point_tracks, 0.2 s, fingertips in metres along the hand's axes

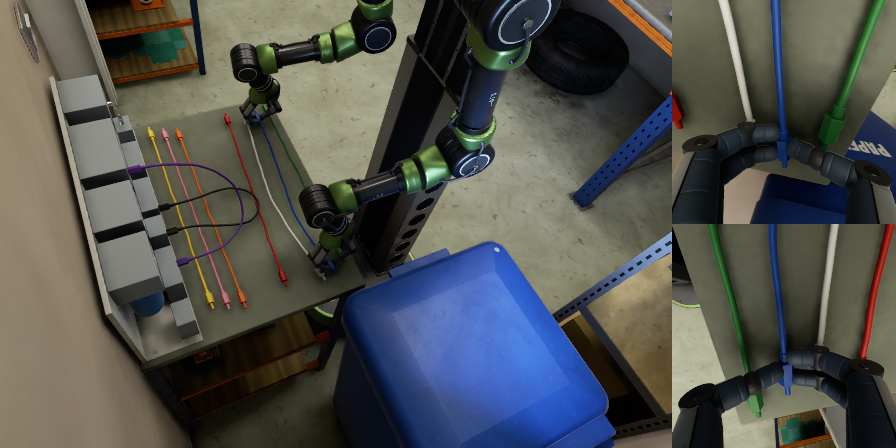R -235 -316 1437, -28 53 80, -87 22 -44, 4, tips 0 -9 126, 12 11 130, -12 13 131. L -16 108 1211, -17 72 67, 87 -21 45, 5, tips 0 10 126, 12 -12 131, -12 -12 131. Base. Camera 1084, 14 -52 -84
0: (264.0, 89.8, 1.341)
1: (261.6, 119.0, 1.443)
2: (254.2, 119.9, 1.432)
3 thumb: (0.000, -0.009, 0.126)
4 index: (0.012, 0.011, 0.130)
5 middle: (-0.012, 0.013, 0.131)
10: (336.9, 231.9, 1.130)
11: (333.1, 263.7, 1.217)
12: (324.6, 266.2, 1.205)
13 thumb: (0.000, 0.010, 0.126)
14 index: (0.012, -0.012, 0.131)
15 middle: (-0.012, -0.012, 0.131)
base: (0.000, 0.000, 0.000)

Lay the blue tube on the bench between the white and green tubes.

0: (263.8, 90.5, 1.343)
1: (261.1, 119.8, 1.444)
2: (254.9, 120.6, 1.435)
3 thumb: (0.000, 0.010, 0.110)
4 index: (0.012, -0.008, 0.117)
5 middle: (-0.012, -0.008, 0.117)
10: (336.4, 232.4, 1.132)
11: (332.0, 264.4, 1.217)
12: (325.2, 266.4, 1.209)
13 thumb: (0.000, -0.004, 0.116)
14 index: (0.012, 0.001, 0.123)
15 middle: (-0.012, 0.003, 0.123)
